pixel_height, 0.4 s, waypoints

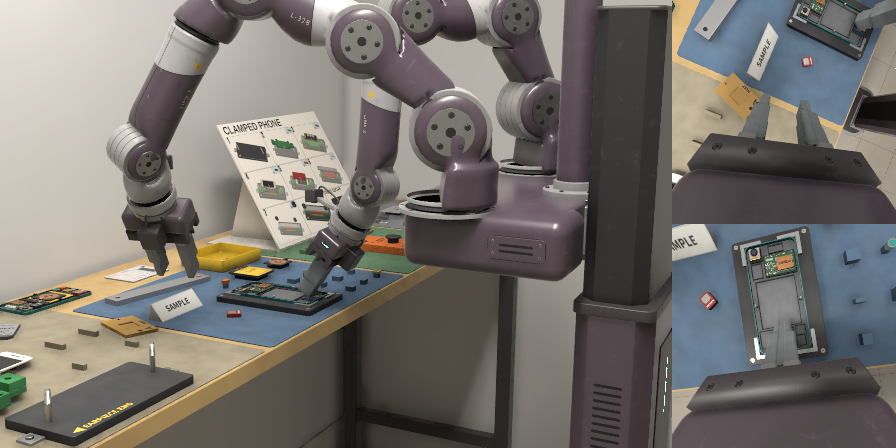R -48 424 1552, -49 83 27, 48 0 88, 0. L -242 343 1381, 13 84 53, 97 1 -25, 39. Base. Camera 455, 0 20 98, 100 0 0

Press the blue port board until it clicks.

R307286030499500498501 L175265111500500500500 B500500500
